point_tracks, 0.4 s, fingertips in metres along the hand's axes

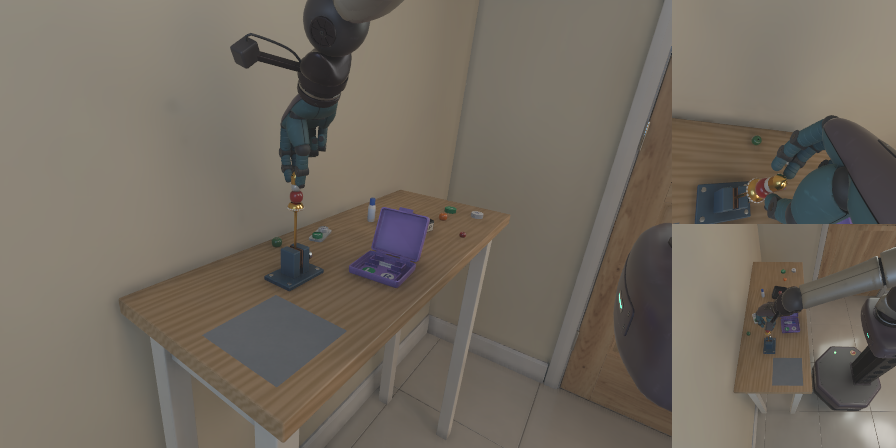R -62 -76 595, -4 94 34, -36 -33 87, 22, tips 15 28 124, 24 66 126, 6 66 125, -10 41 63, -22 39 59. Base. Camera 322, 5 -93 -35
0: (296.3, 95.2, 0.553)
1: (299.7, 178.1, 0.576)
2: (292.6, 172.2, 0.613)
3 thumb: (0.015, 0.028, 0.124)
4 index: (0.024, 0.066, 0.126)
5 middle: (0.006, 0.066, 0.125)
6 ring: (-0.010, 0.041, 0.063)
7 little: (-0.022, 0.039, 0.059)
base: (0.000, 0.000, 0.000)

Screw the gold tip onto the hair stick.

0: (296.5, 93.9, 0.551)
1: (306.3, 176.3, 0.582)
2: (285.4, 171.9, 0.604)
3 thumb: (0.015, 0.029, 0.124)
6 ring: (-0.010, 0.041, 0.066)
7 little: (-0.022, 0.039, 0.060)
